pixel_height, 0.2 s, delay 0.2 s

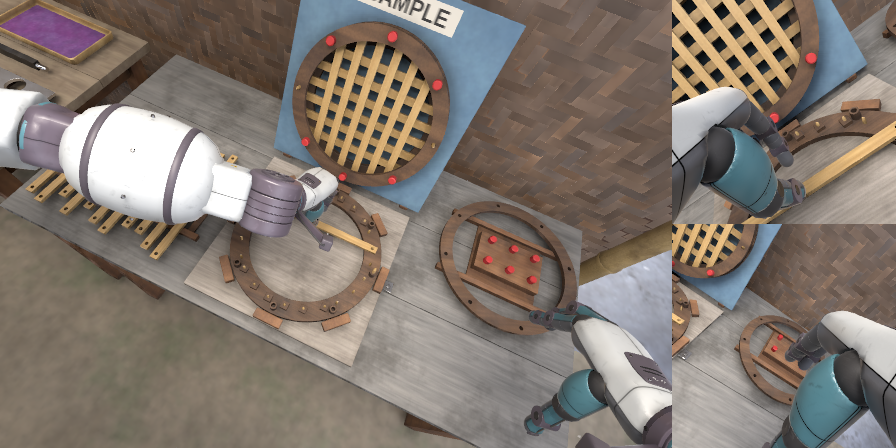R 343 453 43, 0 100 0, 37 0 93, 119, tips 21 -14 152, 30 130 154, 6 130 155. L 42 641 371, 3 100 9, -47 9 -88, 5, tips 29 -40 154, 30 -81 155, 7 -50 80. Base. Camera 729, 12 87 47, 99 -13 0

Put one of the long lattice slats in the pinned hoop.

R540367277t500500500i500500500 L292203102499534500501t501500500i500500500m500500500
